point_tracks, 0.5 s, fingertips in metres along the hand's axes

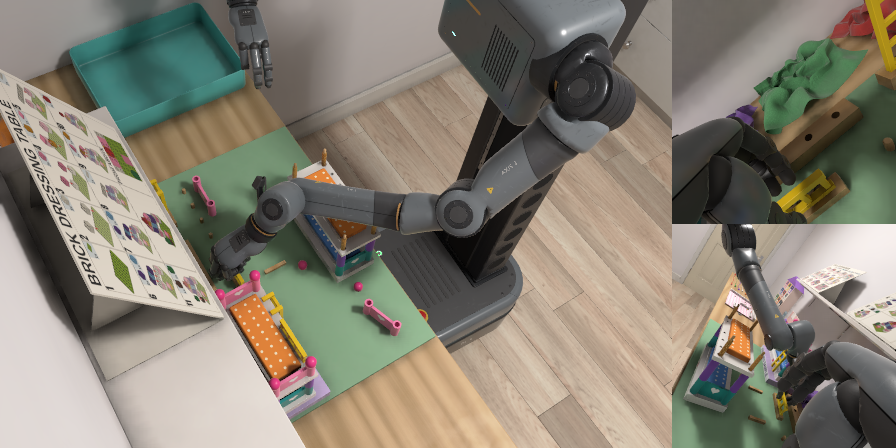R -164 -328 1528, 1 76 65, 22 63 -74, 72, tips 17 2 124, 28 91 125, 6 91 125, -13 40 67. L -218 87 1506, -7 50 86, 87 -39 30, 26, tips 17 -26 124, 25 -68 124, 6 -68 125, -13 -40 67. Base. Camera 1415, 6 -50 -86
0: (254.2, 17.7, 1.450)
1: (256.0, 60.7, 1.562)
2: (262.1, 80.9, 1.494)
3 thumb: (0.017, 0.002, 0.124)
4 index: (0.028, 0.091, 0.125)
5 middle: (0.006, 0.091, 0.125)
6 ring: (-0.013, 0.040, 0.067)
10: (228.6, 236.5, 1.403)
11: (241.9, 259.7, 1.513)
12: (222.3, 268.5, 1.500)
13 thumb: (0.017, -0.026, 0.124)
14 index: (0.025, -0.068, 0.124)
15 middle: (0.006, -0.068, 0.125)
16 ring: (-0.013, -0.040, 0.067)
base: (0.000, 0.000, 0.000)

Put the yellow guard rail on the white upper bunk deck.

0: (254.1, 17.7, 1.450)
1: (256.0, 60.6, 1.562)
2: (262.1, 80.9, 1.494)
3 thumb: (0.016, 0.002, 0.124)
6 ring: (-0.013, 0.040, 0.066)
10: (228.6, 236.5, 1.403)
11: (239.1, 261.0, 1.511)
12: (225.1, 267.2, 1.501)
13 thumb: (0.017, -0.034, 0.124)
14 index: (0.025, -0.062, 0.124)
15 middle: (0.006, -0.060, 0.125)
